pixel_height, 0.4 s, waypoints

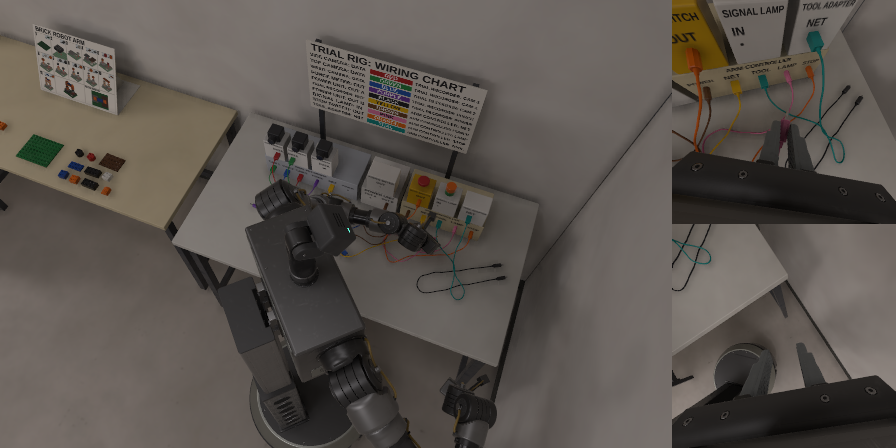R 360 1665 321, 25 93 28, 74 0 -67, 35. L 321 1705 859, 45 82 37, 64 0 -77, 12. Base. Camera 1874, -1 88 48, 100 1 0

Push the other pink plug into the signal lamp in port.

R461393209 L433222173494453506488 B500500500
